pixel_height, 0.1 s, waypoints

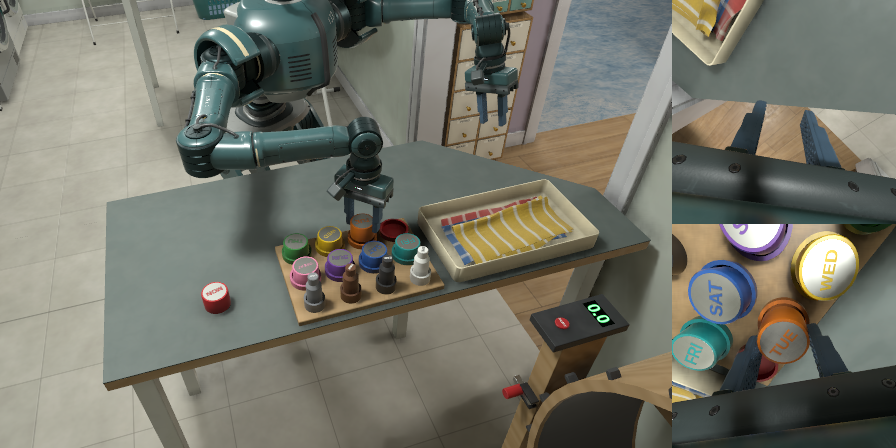R 39 759 846, 0 100 -1, -89 0 46, 50. L 357 678 1114, 18 97 -17, -70 25 67, 39. Base. Camera 822, -2 67 74, 100 2 0

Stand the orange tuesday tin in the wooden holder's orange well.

R362221062500500501495 L492118144 B500500500
